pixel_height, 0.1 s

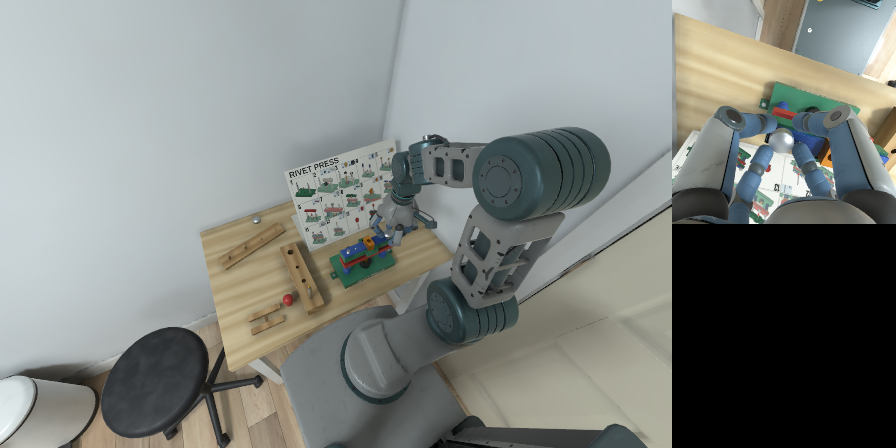R 168 627 453, 0 100 1, -100 0 2, 33, tips 0 -25 157, 27 0 157, 0 27 157, -33 0 158. Base. Head -28 52. Camera 794, 0 79 62, 100 0 0

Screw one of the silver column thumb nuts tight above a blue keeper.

R387231164499500500503t500497500i500500500m500500500r508500498 B500500500 E501500
